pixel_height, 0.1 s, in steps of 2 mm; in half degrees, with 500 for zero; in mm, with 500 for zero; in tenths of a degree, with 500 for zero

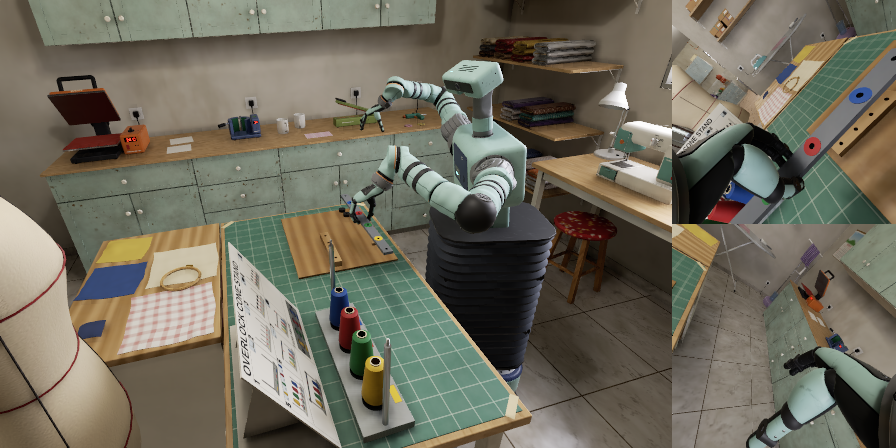R 140 466 1711, 0 100 0, -89 0 45, 81, tips 13 -10 103, 18 89 104, 3 90 105. L 57 549 1025, -1 100 0, 96 0 27, 21, tips 13 -21 104, 20 -55 105, 5 -55 105. Base. Camera 1607, -2 48 88, 100 4 0

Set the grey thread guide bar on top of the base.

R371128571 L361218541499499500485t501485496i499508498m500507497 B500500500
